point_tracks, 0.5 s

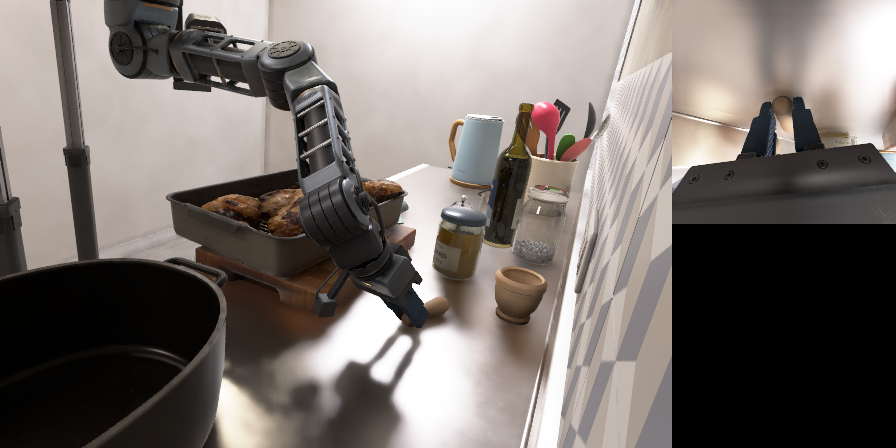R 113 134 668, 52 66 54, -61 -16 78, 23. Camera 360, 8 -94 -33
0: (372.5, 263.1, 0.603)
1: (420.9, 316.3, 0.651)
2: (399.7, 307.2, 0.685)

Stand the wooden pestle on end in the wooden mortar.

0: (380.9, 237.2, 0.601)
1: (427.5, 296.2, 0.645)
2: (406.1, 290.8, 0.676)
